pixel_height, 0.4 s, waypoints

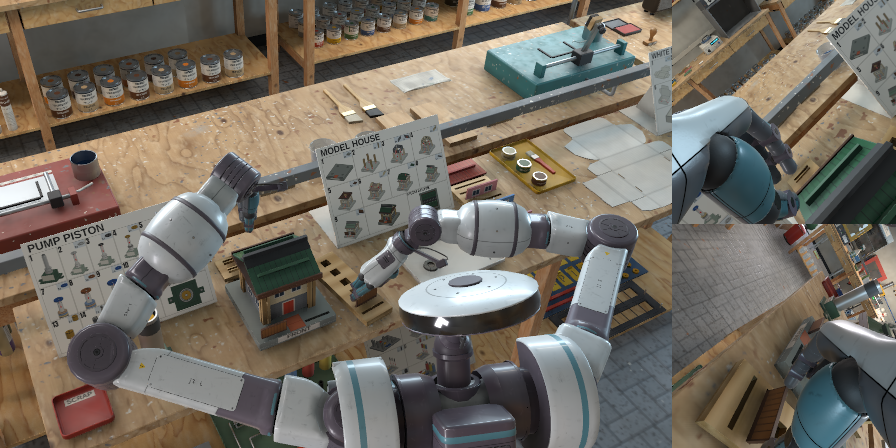R 119 1382 1315, -24 93 30, -79 -1 -61, 45, tips 21 12 154, 21 100 155, 8 54 93. L -184 1144 1315, 1 100 0, 17 0 -99, 18, tips 21 -39 153, 34 -77 154, 9 -77 154. Camera 1449, 2 66 75, 100 -3 0

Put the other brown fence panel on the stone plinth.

R366292054500501500485t501506499i501490499m500500496 L248219305500500500501t500501500i500500500m500500500
